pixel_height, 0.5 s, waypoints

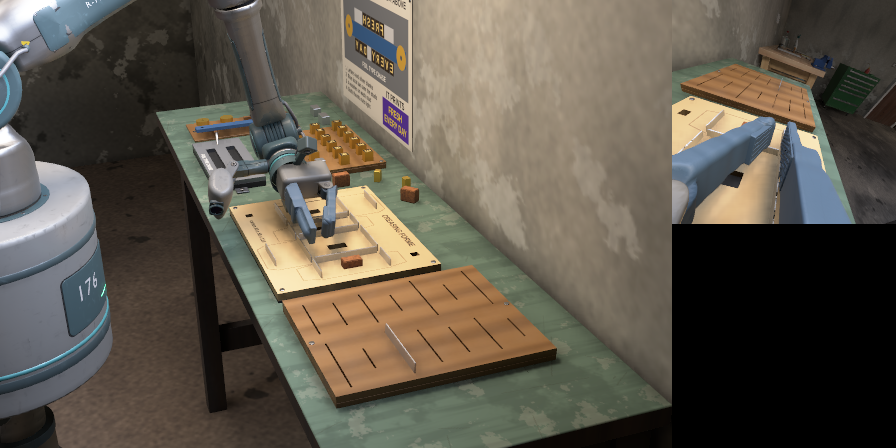R -54 603 1280, 28 29 -91, -95 -4 -31, 13. Base. Camera 651, -1 42 91, 100 3 0

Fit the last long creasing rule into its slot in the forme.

R369291044 B500500500
